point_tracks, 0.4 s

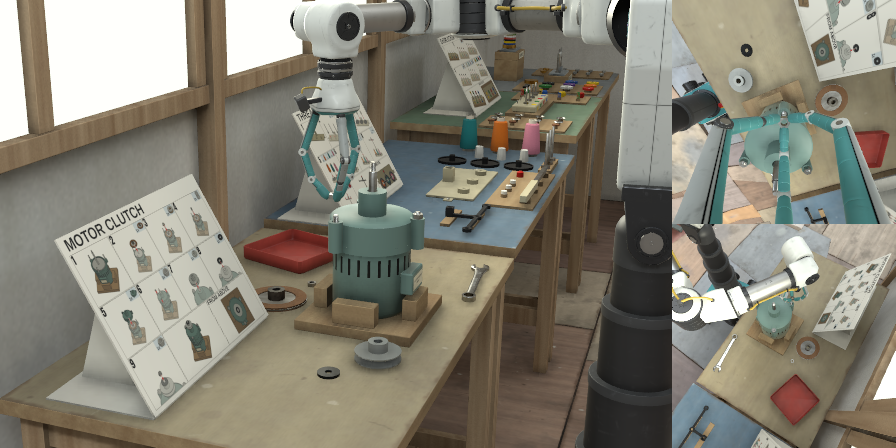R -3 -54 1666, -1 96 29, -30 -28 91, 12, tips 0 -13 199, 12 6 199, -10 6 199. Base. Camera 696, 1 -96 -29
0: (333.9, 124.6, 1.631)
1: (336.4, 194.5, 1.651)
2: (330.8, 189.9, 1.681)
3: (0.000, -0.013, 0.199)
4: (0.012, 0.006, 0.199)
5: (-0.010, 0.006, 0.199)
base: (0.000, 0.000, 0.000)

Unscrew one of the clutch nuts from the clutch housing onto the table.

0: (322.4, 128.1, 1.607)
1: (322.6, 198.1, 1.633)
2: (322.7, 195.1, 1.652)
3: (0.000, -0.005, 0.197)
4: (0.002, 0.000, 0.195)
5: (0.000, 0.000, 0.195)
